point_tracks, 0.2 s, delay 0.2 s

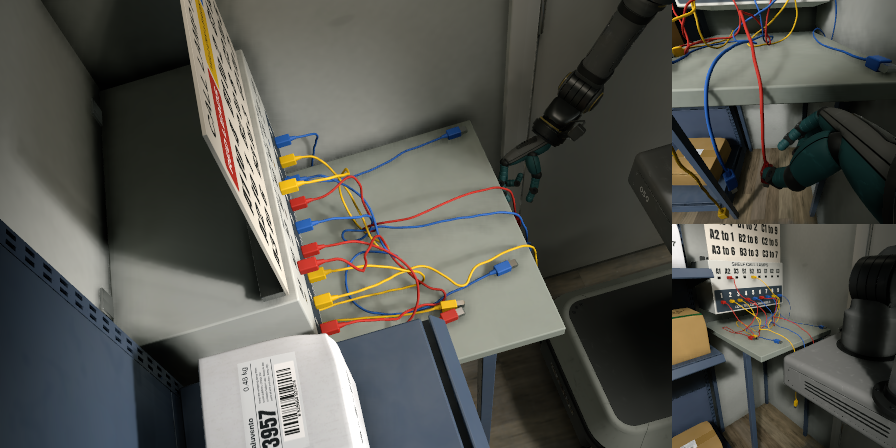R 341 -51 1288, 6 97 23, -97 -1 26, 15, tips 12 20 105, 13 59 105, 5 37 62. Base. Camera 1883, -17 -52 -84
0: (517.9, 131.1, 1.261)
1: (527.3, 195.4, 1.283)
2: (508.0, 195.5, 1.292)
3: (0.012, 0.020, 0.105)
4: (0.013, 0.059, 0.105)
5: (0.005, 0.037, 0.062)
base: (0.000, 0.000, 0.000)

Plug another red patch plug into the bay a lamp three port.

0: (515.1, 134.8, 1.266)
1: (525.7, 198.6, 1.288)
2: (506.4, 199.0, 1.298)
4: (0.013, 0.058, 0.105)
